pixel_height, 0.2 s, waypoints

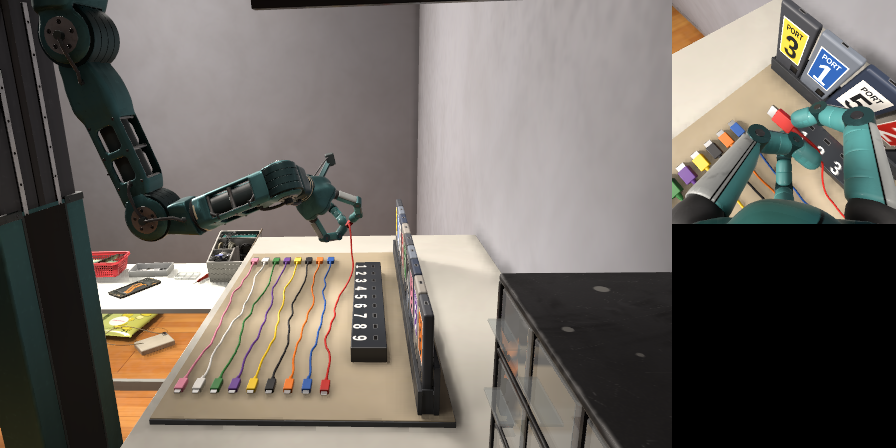R 20 314 1106, 64 64 42, 33 26 -91, 26, tips 0 29 107, 15 9 137, -15 9 136. Base. Camera 436, -1 27 96, 100 3 0

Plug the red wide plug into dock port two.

R349219133498499471485t500500500i479488481m522488481 B500500500
